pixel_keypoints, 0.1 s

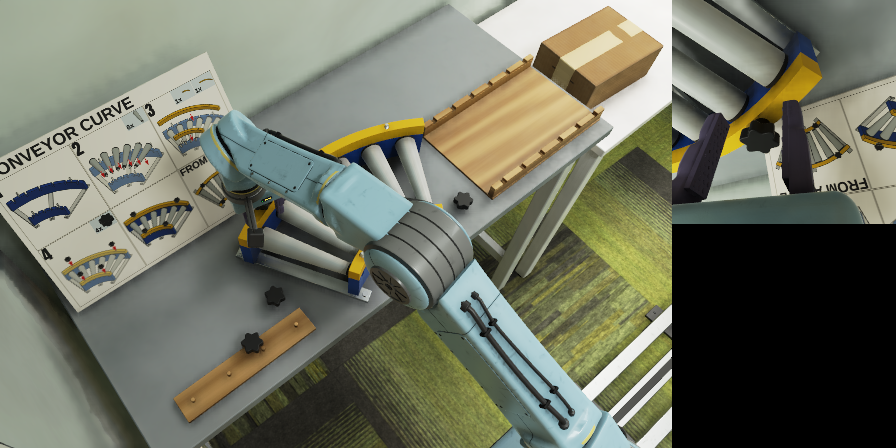R -143 -11 1011, 0 52 86, -90 38 -23, 45. Base. Camera 993, 0 -52 -86

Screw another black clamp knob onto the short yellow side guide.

R410480491438527491401547493 B500500500
